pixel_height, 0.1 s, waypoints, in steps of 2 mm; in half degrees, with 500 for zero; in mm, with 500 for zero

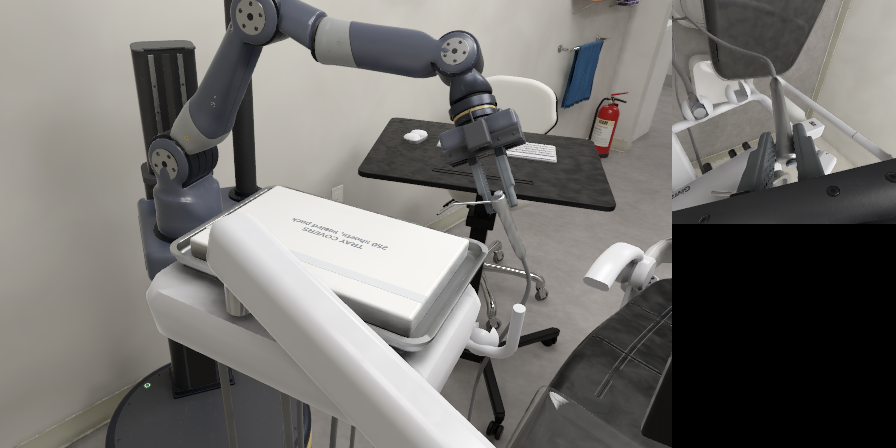R 246 346 706, 26 75 -60, 85 -47 -23, 21. Camera 1528, 1 48 88, 100 -3 0

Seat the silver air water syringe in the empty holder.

R502224575497481519480
